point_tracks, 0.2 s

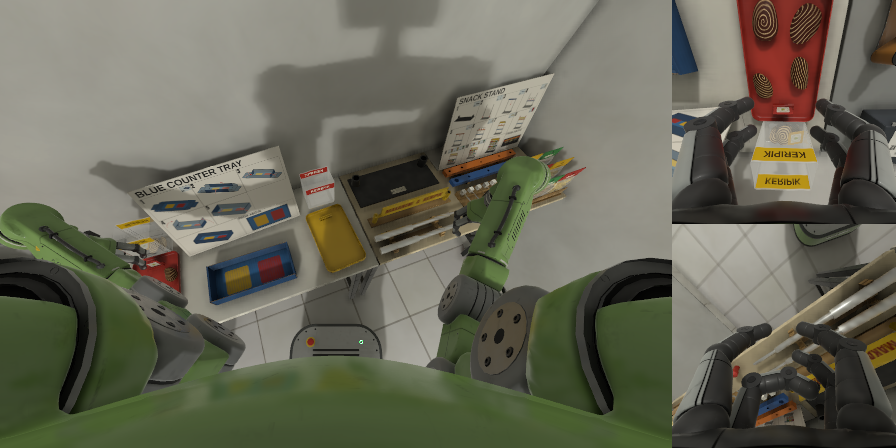R 399 18 737, 0 47 88, -97 -23 12, 26, tips 18 -21 146, 18 22 146, -18 17 145, -18 22 97. L -612 120 703, -1 46 89, -95 27 -15, 69, tips 19 43 147, 18 -42 147, -18 -41 147, -18 41 147. Base. Head 0 62. Camera 819, 0 -47 -88
0: (487.5, 208.2, 0.631)
1: (473.3, 230.6, 0.734)
2: (457.7, 227.0, 0.740)
3: (0.018, -0.021, 0.146)
4: (0.018, 0.022, 0.146)
5: (-0.018, 0.017, 0.145)
6: (-0.018, 0.022, 0.097)
10: (88.4, 249.2, 0.597)
11: (109.0, 268.7, 0.697)
12: (141.7, 259.6, 0.710)
13: (0.019, 0.043, 0.147)
14: (0.018, -0.042, 0.147)
15: (-0.018, -0.041, 0.147)
16: (-0.018, 0.041, 0.147)
base: (0.000, 0.000, 0.000)
head: (0.001, 1.079)

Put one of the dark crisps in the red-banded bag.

0: (487.3, 208.0, 0.632)
1: (473.2, 230.4, 0.735)
2: (457.5, 226.8, 0.740)
3: (0.018, -0.020, 0.146)
4: (0.018, 0.021, 0.147)
5: (-0.017, 0.016, 0.144)
10: (95.7, 267.5, 0.601)
11: (109.5, 286.6, 0.698)
12: (153.4, 273.5, 0.716)
13: (0.019, 0.060, 0.147)
14: (0.018, -0.061, 0.147)
15: (-0.018, -0.060, 0.146)
16: (-0.018, 0.060, 0.147)
